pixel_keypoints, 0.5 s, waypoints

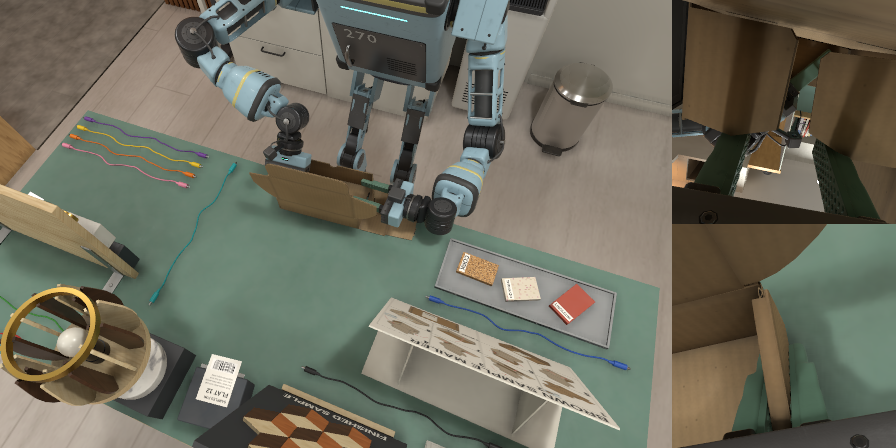R -140 -83 1217, -15 88 44, -95 -26 19, 10. L 67 -83 1149, -90 -31 29, -41 81 -42, 46. Base. Camera 1913, -6 -47 -88

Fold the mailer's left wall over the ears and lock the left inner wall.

R453391502451454502443452501 L589469484539476497549442501 B500500500
